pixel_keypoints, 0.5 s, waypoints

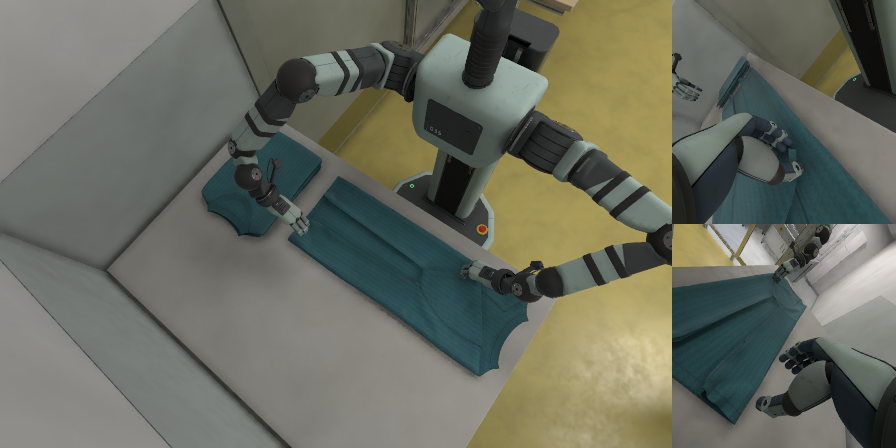R -112 -11 1110, 12 36 92, 78 55 -31, 54, tips 13 6 104, 18 72 105, 3 72 105, -10 73 102. L 399 147 1113, 12 36 93, 77 55 -31, 25, tips 13 -21 104, 18 -58 105, 4 -58 105, -11 -59 102. Base. Camera 1154, -11 -36 -93

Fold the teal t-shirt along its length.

R449467500449481501470505499t500500500i500500500m500500500r500499500 L657545493654571492638555495t500502500i500498500m500499500r500499500 B500500500
